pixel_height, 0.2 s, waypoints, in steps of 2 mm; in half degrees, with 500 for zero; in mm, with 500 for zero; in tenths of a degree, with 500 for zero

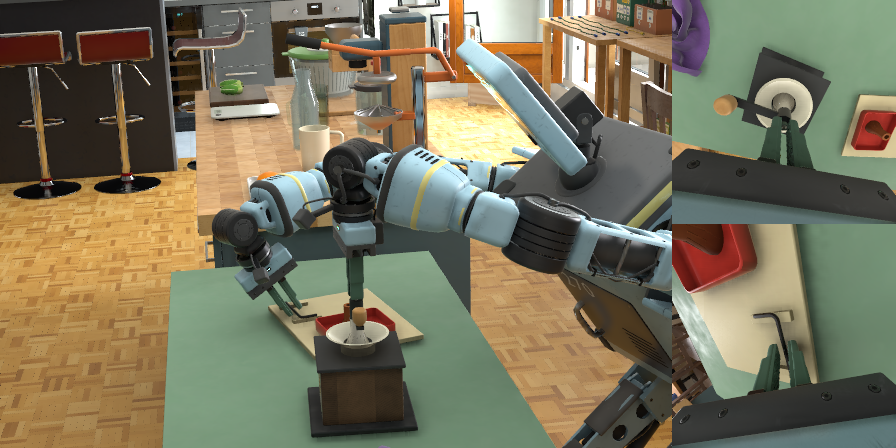R -124 811 2080, 47 87 18, -81 50 -31, 13. L 4 630 1676, -1 100 1, -19 -1 98, 9. Base. Camera 1626, -1 30 96, 100 4 0

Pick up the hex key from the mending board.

R291307406500500499501 L355289498499542501491 B500500500
